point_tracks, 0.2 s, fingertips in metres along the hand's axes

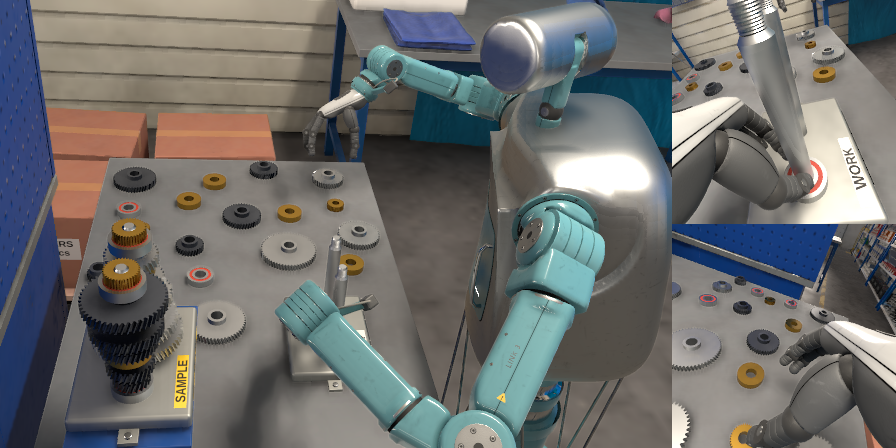R -7 -158 1546, -7 98 17, -99 -6 -9, 75, tips 15 2 125, 21 92 126, 4 92 125. L -16 187 1178, 29 67 68, 44 54 -72, 13, tips 22 -26 123, 17 -63 123, 7 -44 63. Base. Camera 879, 10 -82 -57
0: (335.6, 94.3, 1.526)
1: (353.2, 151.7, 1.550)
2: (309.8, 148.7, 1.541)
3 thumb: (0.015, 0.002, 0.125)
4 index: (0.021, 0.092, 0.126)
5 middle: (0.004, 0.092, 0.125)
10: (302.0, 292.0, 1.096)
11: (329.8, 342.0, 1.166)
12: (321.2, 329.0, 1.190)
13 thumb: (0.022, -0.026, 0.123)
14 index: (0.017, -0.063, 0.123)
15 middle: (0.007, -0.044, 0.063)
base: (0.000, 0.000, 0.000)

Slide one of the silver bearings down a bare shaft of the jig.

0: (335.3, 94.7, 1.526)
1: (353.1, 152.0, 1.550)
2: (309.5, 149.1, 1.542)
5 middle: (0.004, 0.091, 0.125)
10: (292.2, 286.5, 1.076)
11: (320.5, 334.6, 1.153)
12: (308.1, 321.3, 1.176)
13 thumb: (0.021, -0.024, 0.123)
14 index: (0.017, -0.065, 0.123)
15 middle: (0.007, -0.044, 0.064)
